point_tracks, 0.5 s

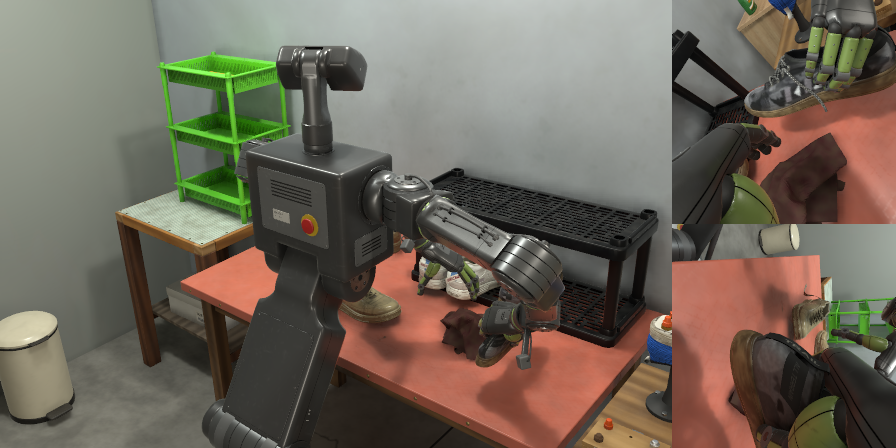R 385 260 1609, 35 43 83, -88 -15 45, 34, tips 24 26 124, 19 77 125, 4 73 127, -12 65 121, -28 68 109. L 275 173 1738, 5 91 41, -97 -4 23, 96, tips 15 18 120, 21 -111 121, 4 -112 122, -13 -112 119, -27 -105 102. Base. Camera 1024, -5 -91 -40
0: (494.7, 319.8, 1.510)
1: (514.8, 339.2, 1.597)
2: (491.6, 334.0, 1.621)
3: (0.024, 0.026, 0.124)
4: (0.019, 0.077, 0.125)
5: (0.004, 0.073, 0.127)
6: (-0.012, 0.065, 0.121)
7: (-0.028, 0.068, 0.109)
10: (446.7, 249.6, 1.689)
11: (422.6, 291.6, 1.751)
12: (470.0, 294.7, 1.725)
13: (0.015, 0.018, 0.120)
14: (0.021, -0.111, 0.121)
15: (0.004, -0.112, 0.122)
16: (-0.013, -0.112, 0.119)
17: (-0.027, -0.105, 0.102)
base: (0.000, 0.000, 0.000)

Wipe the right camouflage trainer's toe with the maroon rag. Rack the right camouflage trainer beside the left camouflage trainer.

0: (508.5, 305.7, 1.593)
1: (525.7, 325.0, 1.681)
2: (509.9, 321.0, 1.700)
3: (0.019, 0.073, 0.099)
4: (0.020, 0.050, 0.118)
5: (0.005, 0.053, 0.119)
6: (-0.012, 0.059, 0.119)
10: (446.8, 249.6, 1.690)
11: (422.8, 291.6, 1.752)
12: (470.1, 294.7, 1.726)
17: (-0.027, -0.107, 0.100)
